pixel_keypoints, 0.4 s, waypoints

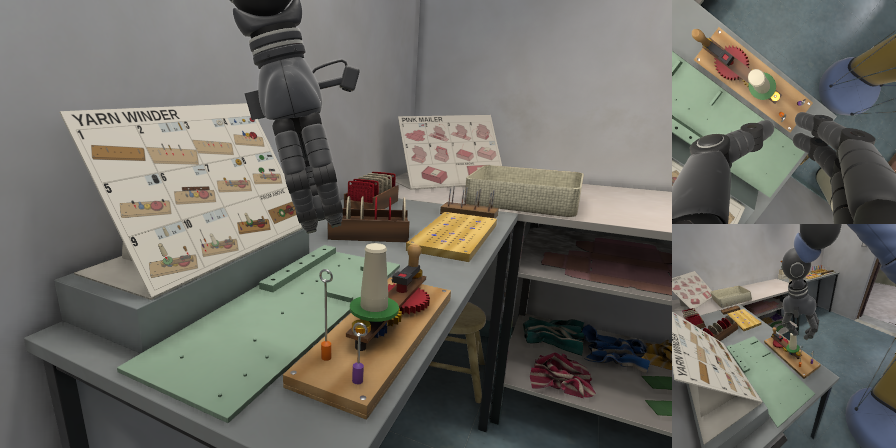R -21 -19 553, 24 94 25, 8 23 -97, 26, tips 0 -25 177, 15 24 178, -15 23 178. Base. Camera 373, 0 -96 -29

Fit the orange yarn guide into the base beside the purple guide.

done
